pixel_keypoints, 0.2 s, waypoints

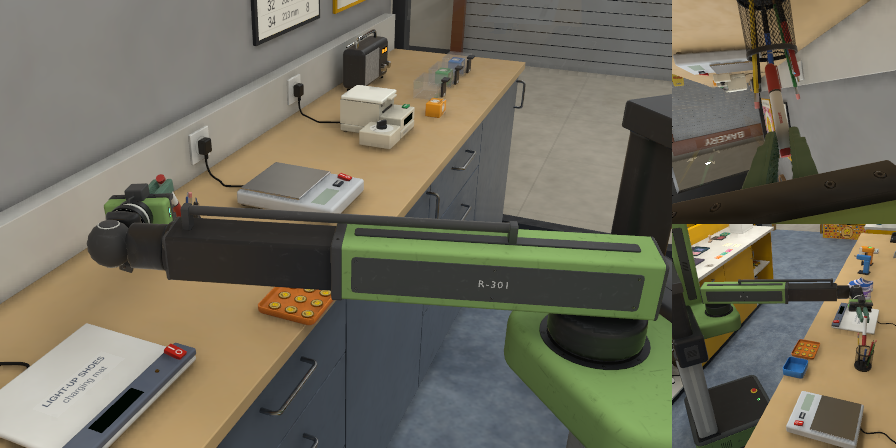R -332 -70 1398, 10 -40 91, -99 3 12, 16. Camera 785, 0 -89 -46

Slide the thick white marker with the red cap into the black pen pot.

R311480525336454527326455526
